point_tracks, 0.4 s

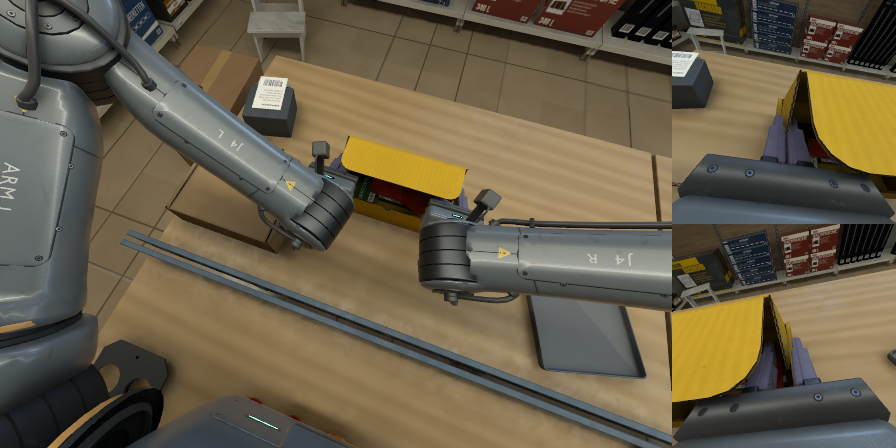R 235 -63 540, 30 -63 71, 94 31 -13, 24. L 18 -134 569, 32 -62 72, 93 34 -12, 6. Base. Camera 1465, 0 -36 -93
0: (450.0, 230.5, 0.454)
1: (438.7, 189.4, 0.543)
2: (460.0, 195.6, 0.537)
10: (324.2, 190.8, 0.483)
11: (349.0, 163.2, 0.568)
12: (337.8, 159.4, 0.571)
base: (0.000, 0.000, 0.000)

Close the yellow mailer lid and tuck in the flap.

0: (455.8, 239.8, 0.425)
1: (440.9, 198.3, 0.519)
2: (463.3, 205.0, 0.514)
10: (324.4, 190.9, 0.484)
11: (347.8, 163.0, 0.569)
12: (339.2, 160.1, 0.571)
